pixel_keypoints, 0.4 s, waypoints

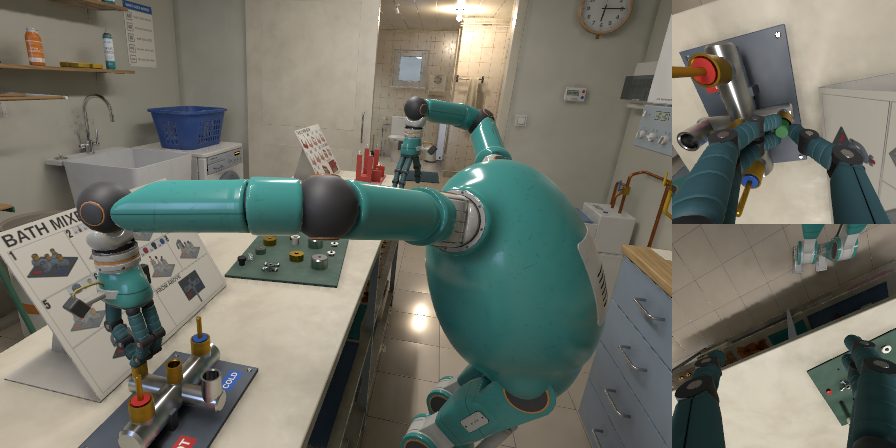R 236 -134 1347, -4 94 34, -58 25 -78, 126, tips 0 -75 146, 12 74 147, -12 74 147. L -309 199 639, 2 95 31, -88 -13 45, 6, tips 0 13 145, 12 -10 146, -12 -10 146. Base. Camera 501, 5 -94 -33

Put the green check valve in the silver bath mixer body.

R574382500 L287585501294685504309695497t500505499i500494500m500493500 B500500500
